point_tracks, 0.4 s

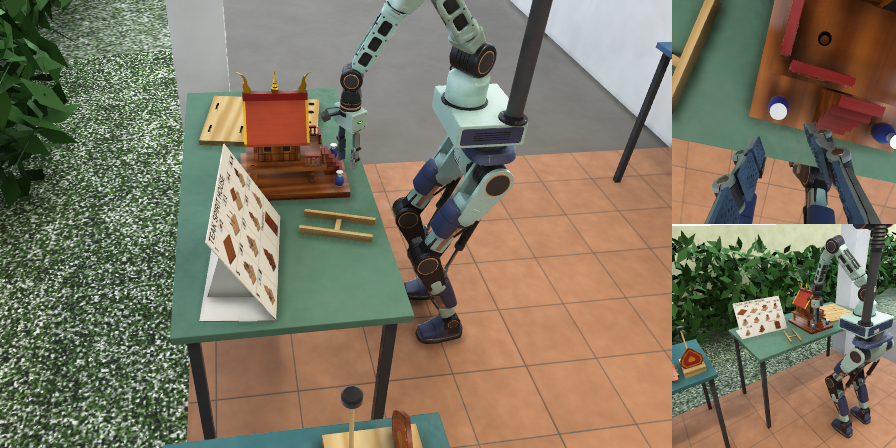R 38 -210 1923, -3 77 63, -60 -52 60, 52. Base. Camera 1903, 4 -77 -63
0: (348.6, 124.1, 1.847)
1: (353.8, 162.2, 1.901)
2: (340.0, 151.9, 1.945)
base: (0.000, 0.000, 0.000)

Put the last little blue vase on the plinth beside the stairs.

0: (373.3, 110.2, 1.877)
1: (377.8, 148.1, 1.932)
2: (363.7, 138.2, 1.975)
